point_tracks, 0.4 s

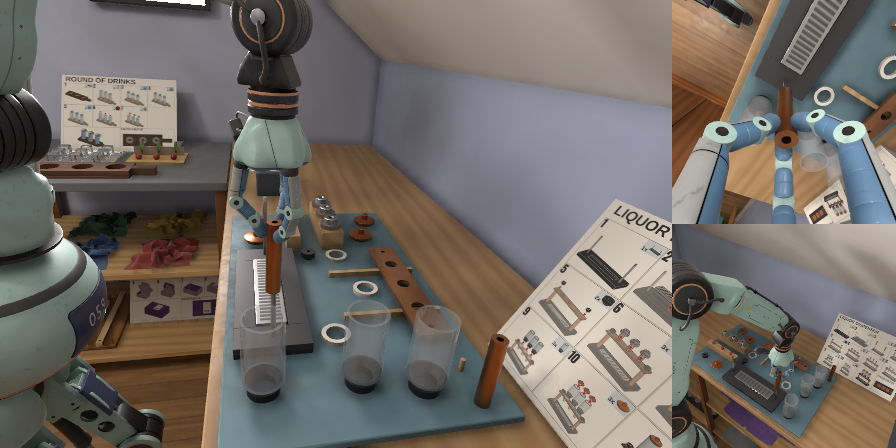R -86 5 543, -7 91 41, 98 -2 21, 15, tips 0 -12 146, 14 8 146, -15 8 146. Base. Camera 449, 7 -91 -41
0: (272.0, 138.1, 0.493)
1: (258.4, 226.7, 0.539)
2: (284.2, 226.2, 0.547)
3: (0.000, -0.012, 0.146)
4: (0.014, 0.008, 0.146)
5: (-0.015, 0.008, 0.146)
base: (0.000, 0.000, 0.000)

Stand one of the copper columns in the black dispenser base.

0: (270.5, 191.1, 0.523)
1: (263.0, 270.6, 0.570)
2: (277.2, 269.9, 0.574)
3: (0.000, 0.003, 0.137)
4: (-0.005, -0.002, 0.134)
5: (0.005, -0.004, 0.133)
